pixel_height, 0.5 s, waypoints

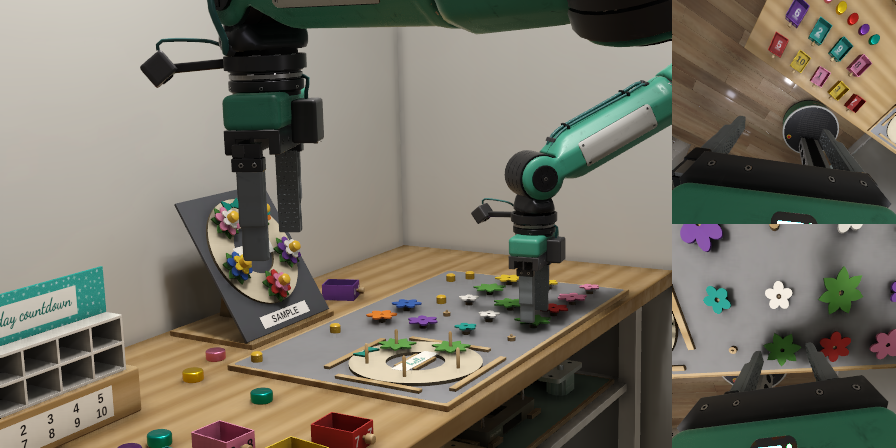R 290 444 1616, 0 100 1, 46 -1 89, 63. L -60 173 912, 0 100 0, 19 0 98, 110. Base. Camera 483, -1 18 98, 100 4 0

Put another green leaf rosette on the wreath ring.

R533313030500500500500 L273230310500500500500 B500500500
